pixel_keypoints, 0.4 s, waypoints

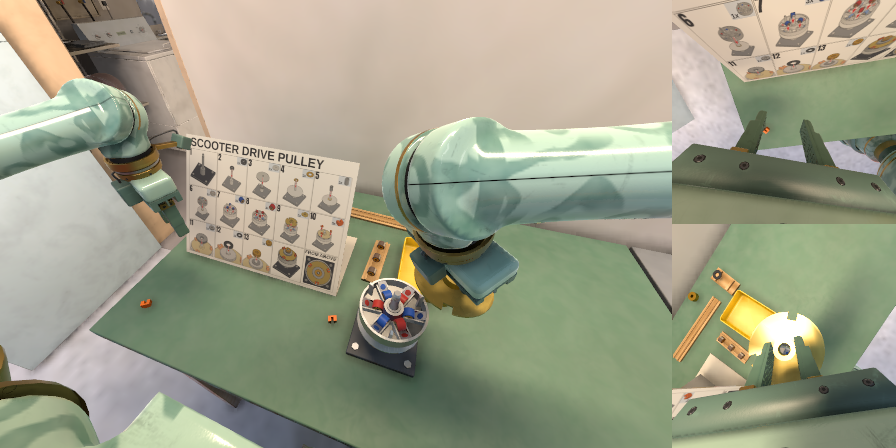R 166 69 342, 41 48 78, 45 64 -63, 29. L -318 -3 490, 0 71 70, 76 46 -46, 48. Base. Camera 522, 0 -72 -70

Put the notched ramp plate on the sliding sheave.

R547553625558578581569592642 L306418499347509499331485499 B500500500
